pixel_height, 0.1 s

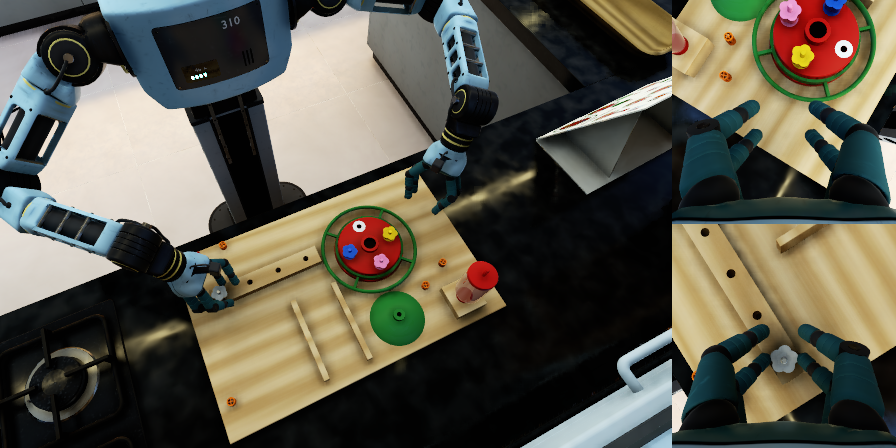R -222 826 267, 47 88 -5, -11 0 -99, 29, tips 19 -22 131, 19 22 131, -19 23 131, -19 -23 131. L 205 787 470, -28 87 -41, -83 0 56, 50, tips 19 33 131, 19 -33 131, -19 -33 131, -19 33 131. Base. Camera 880, 1 89 46, 100 -1 0

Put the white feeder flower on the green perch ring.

R223291054500500500492t500505498i500493498m500492498r500508498 L424197093500500500501t500500500i500500500m500500500r500500500 B500500500
